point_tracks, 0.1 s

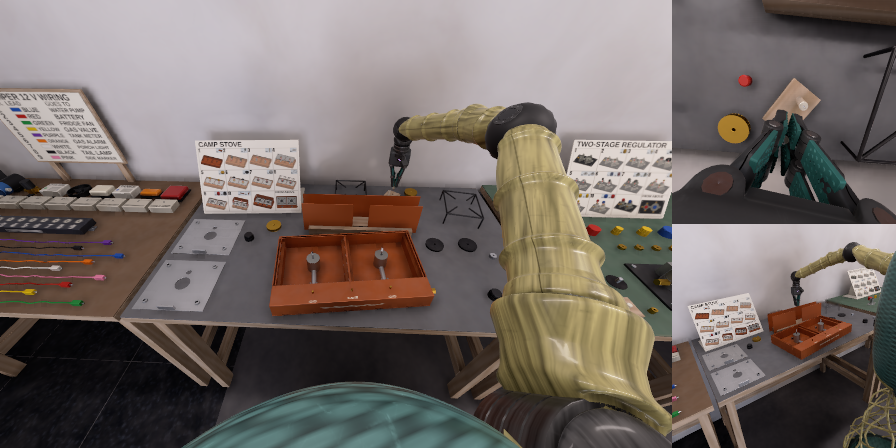R 261 -190 1088, 0 73 68, -97 -17 18, 5. Base. Head -18 43. Camera 692, 0 -74 -68
0: (398.8, 155.1, 1.006)
1: (396.9, 180.4, 1.085)
2: (391.2, 179.6, 1.090)
base: (0.000, 0.000, 0.000)
head: (-0.312, 0.744)

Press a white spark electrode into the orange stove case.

0: (400.0, 146.9, 0.953)
1: (397.3, 173.9, 1.034)
2: (392.5, 173.7, 1.036)
